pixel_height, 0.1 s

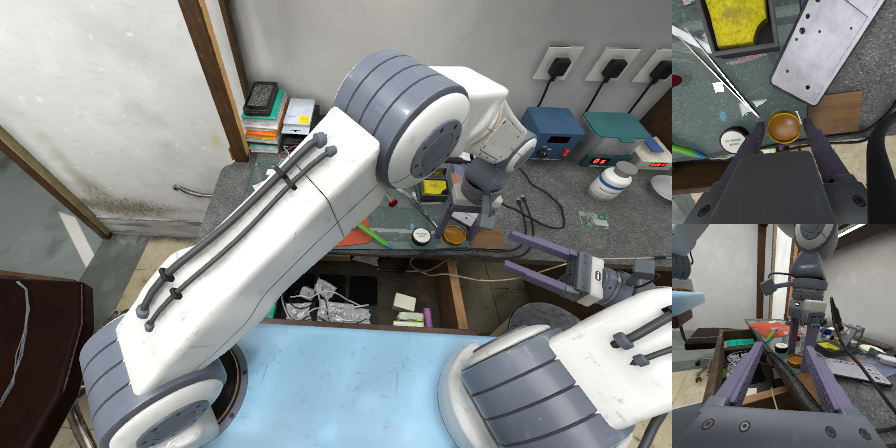R 328 488 287, -88 0 47, 47 -1 88, 62. L 258 553 368, 0 100 0, 100 0 -10, 57. Camera 566, 0 81 58, 100 0 0

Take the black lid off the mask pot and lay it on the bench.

L456228033500502500500
